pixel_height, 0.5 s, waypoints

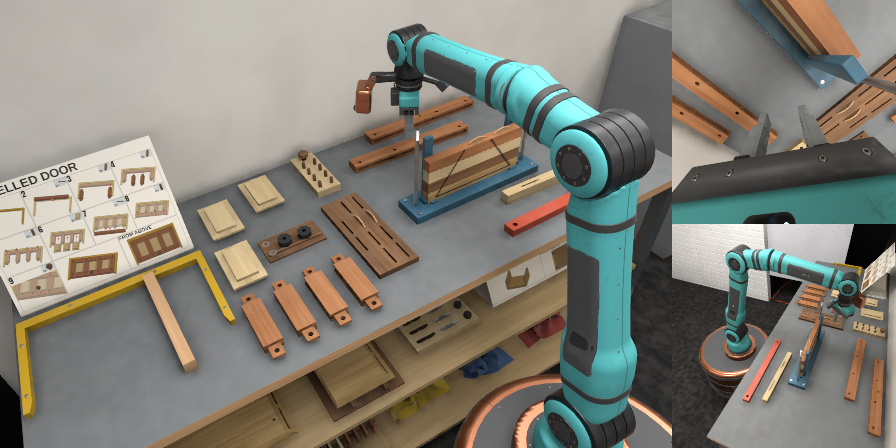R 129 731 1185, 1 100 0, -10 0 -99, 40. Base. Camera 915, -5 66 75, 100 8 0

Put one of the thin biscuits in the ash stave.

R361161119500570501478 B500500500
